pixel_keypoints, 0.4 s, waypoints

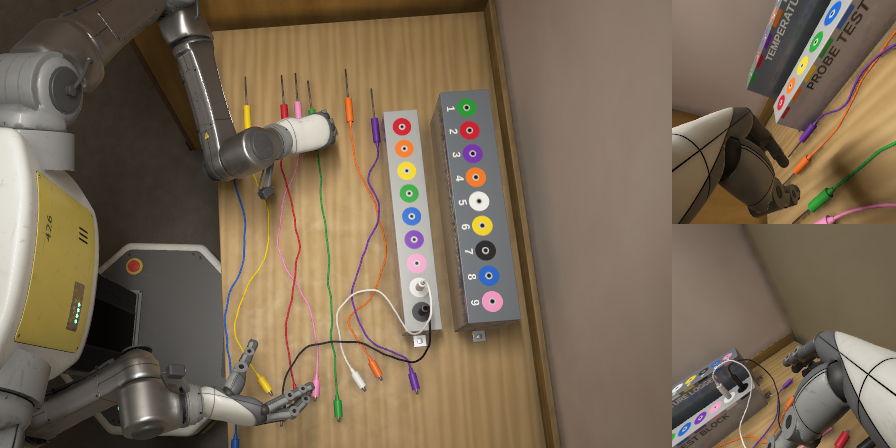R -97 245 1225, 56 -52 65, 76 63 -16, 104, tips 9 -10 133, 25 112 135, 7 113 135, -11 113 131. L -43 -187 1440, 0 -27 96, -98 21 5, 13, tips 15 -30 134, 16 -72 135, 7 -47 80, -11 -44 71. Base. Camera 1460, -1 -24 -97

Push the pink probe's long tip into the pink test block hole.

R397784500416677500470748500i500500500m500500500r500500500 L463368547457335535470334536t500501500i500500500m500500500r500500500 B500500500
